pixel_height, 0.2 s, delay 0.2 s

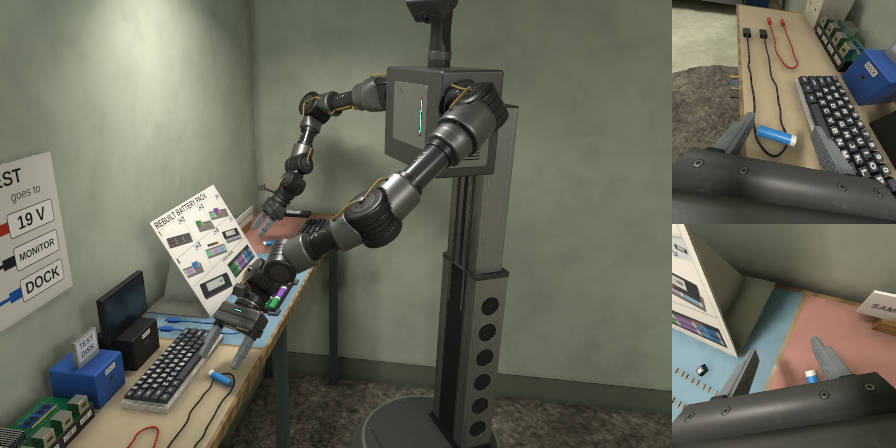R -280 624 1817, -60 76 -24, -38 0 93, 73. L -253 646 1018, -40 61 -68, -86 0 51, 79. Base. Camera 703, 0 31 95, 100 0 0

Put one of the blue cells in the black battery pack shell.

R257229079 L219367035500511500500 B500500500
